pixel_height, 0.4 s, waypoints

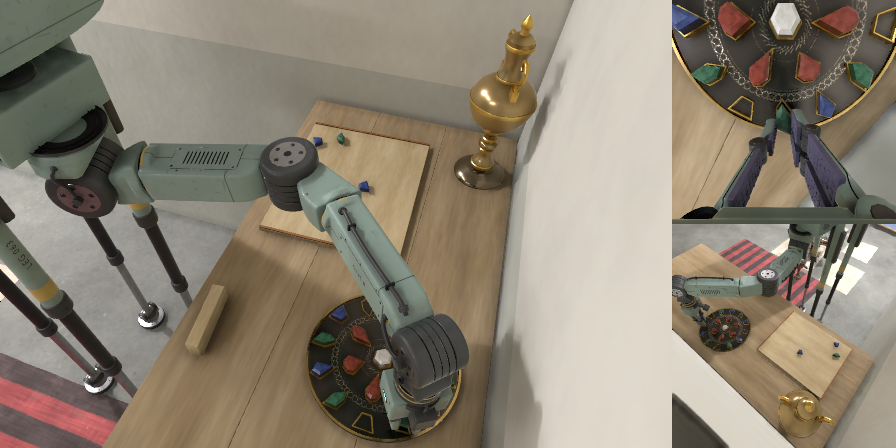R 111 746 234, 0 100 0, 98 0 20, 17. Base. Camera 794, 0 76 65, 100 0 0

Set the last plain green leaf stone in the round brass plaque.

R402419037500500500483
